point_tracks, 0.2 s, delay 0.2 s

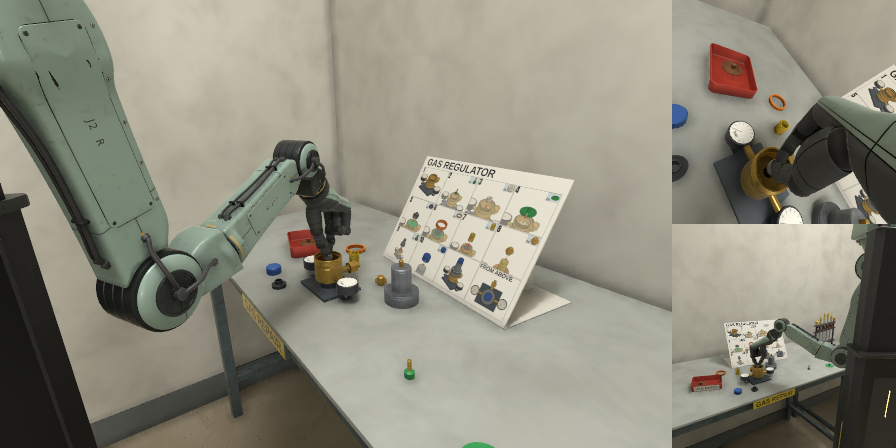R -19 56 910, 7 94 33, 46 -32 83, 0, tips 20 47 147, 23 66 148, 8 54 76, -13 52 67. Base. Camera 1235, -6 -95 -31
0: (322.8, 197.3, 0.871)
1: (324.7, 248.4, 0.902)
2: (328.8, 245.2, 0.919)
3: (0.020, 0.047, 0.147)
4: (0.023, 0.066, 0.148)
5: (0.008, 0.054, 0.076)
6: (-0.013, 0.052, 0.067)
base: (0.000, 0.000, 0.000)

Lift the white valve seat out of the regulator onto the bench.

0: (321.7, 187.8, 0.864)
1: (323.7, 239.7, 0.895)
2: (327.8, 236.6, 0.911)
3: (0.020, 0.052, 0.145)
4: (0.023, 0.061, 0.146)
